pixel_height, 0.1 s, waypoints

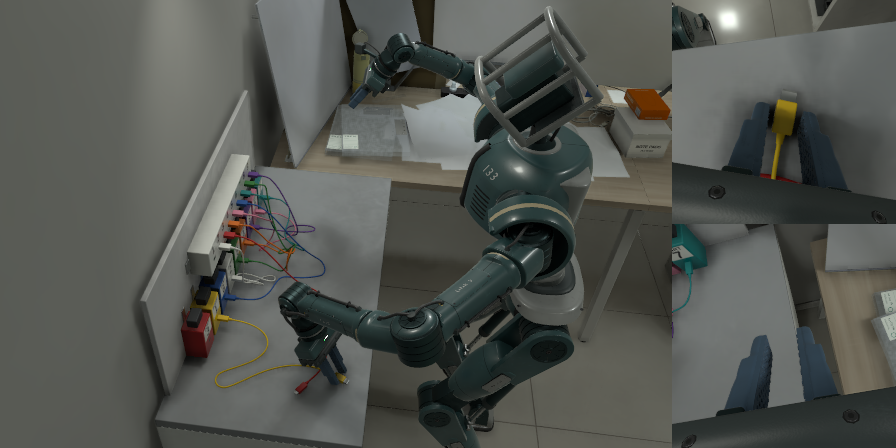R 68 915 1603, -57 82 8, 13 -1 99, 22. L 22 1159 841, 41 88 -23, -49 0 -87, 25. Base. Camera 1175, 1 65 76, 100 -2 0

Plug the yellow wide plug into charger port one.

R353100260499499500500 L336373016500500500475 B500500500
